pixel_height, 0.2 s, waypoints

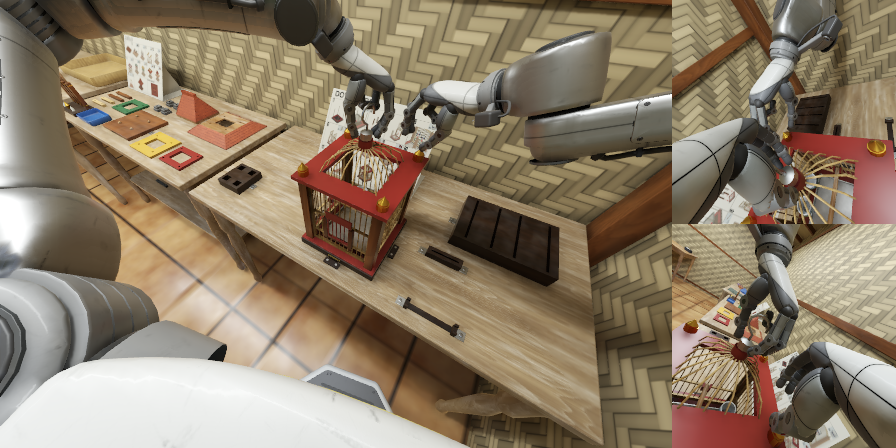R 174 252 456, -18 94 29, -50 -34 80, 33, tips 14 26 134, 26 75 135, 7 75 135, -11 44 71. L 63 234 450, -1 100 -1, -97 -1 -25, 30, tips 15 -27 134, 26 -74 135, 7 -74 136, -11 -44 71. Base. Camera 584, 0 77 64, 100 0 0

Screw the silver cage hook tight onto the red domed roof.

R416136332500500500501t500500500i500501500m500501500r500500500 L365130350501455499499t500500500i499500499m500500500r500501500 B500500500
